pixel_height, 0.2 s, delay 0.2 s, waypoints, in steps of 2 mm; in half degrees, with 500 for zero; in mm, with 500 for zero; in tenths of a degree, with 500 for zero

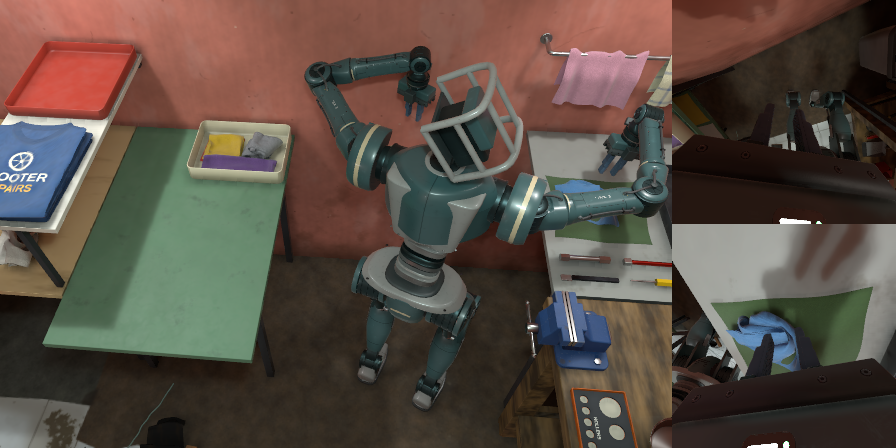R 830 1312 1224, -23 97 -9, 97 23 -4, 30. L 233 1231 1398, 0 100 0, 77 0 -64, 28. Base. Camera 2274, -1 79 61, 100 1 0

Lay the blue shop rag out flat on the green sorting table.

R606171478500470508500 L413114521 B500500500
